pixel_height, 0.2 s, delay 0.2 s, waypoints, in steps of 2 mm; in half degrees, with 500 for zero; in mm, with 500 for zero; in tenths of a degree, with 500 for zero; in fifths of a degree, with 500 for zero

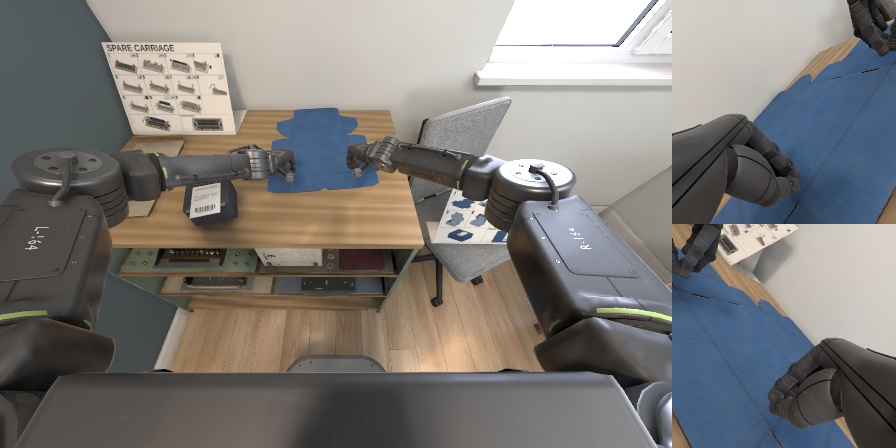R 51 493 584, -14 95 27, -46 -31 83, 0, tips 12 35 104, 18 42 105, 3 41 105, -11 42 102, -23 44 92. L -143 493 563, 9 95 30, -26 31 -92, 0, tips 12 -33 104, 18 -40 105, 4 -41 105, -10 -42 102, -23 -44 92. Base. Head 0 54. Camera 1340, 0 82 58, 100 0 0

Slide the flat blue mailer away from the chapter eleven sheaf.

R350171410500501501501t501503499i500497499m500500499r500500500 L292176409500499500500t500495499i500499500m500500500r500500500 B500501500 E500499
